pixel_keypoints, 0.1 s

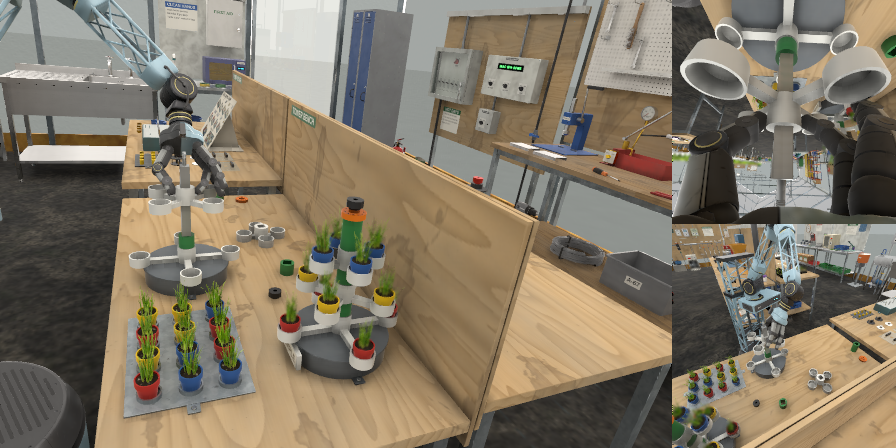R -398 -98 1166, 14 96 -23, 93 -5 38, 42, tips 0 -34 175, 30 96 176, 0 32 178, -30 96 176. Camera 1408, 10 -92 -37

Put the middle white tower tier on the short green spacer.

R346403514340465515358464510t500511497i500500500m500482495r500500500
